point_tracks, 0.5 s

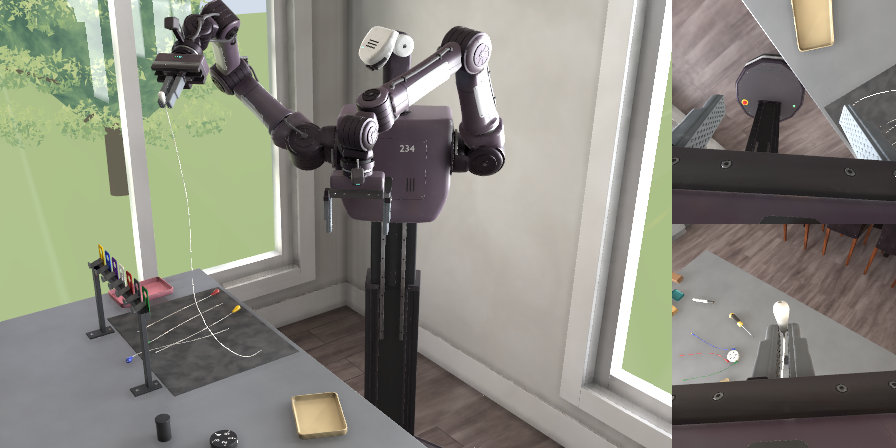R -358 -260 1598, -20 82 -53, -97 -9 24, 7. L 45 7 1622, 1 93 37, -99 -4 10, 110. Camera 1049, 0 -93 -37
0: (183.1, 59.8, 1.662)
1: (171.4, 100.4, 1.595)
2: (159.7, 99.7, 1.601)
10: (356.5, 172.9, 1.578)
11: (326.1, 225.2, 1.629)
12: (386.5, 227.4, 1.615)

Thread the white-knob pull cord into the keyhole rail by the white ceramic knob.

0: (184.4, 59.3, 1.661)
1: (172.6, 99.8, 1.594)
2: (161.0, 99.1, 1.601)
10: (356.8, 172.8, 1.578)
11: (326.3, 225.1, 1.629)
12: (386.7, 227.3, 1.615)
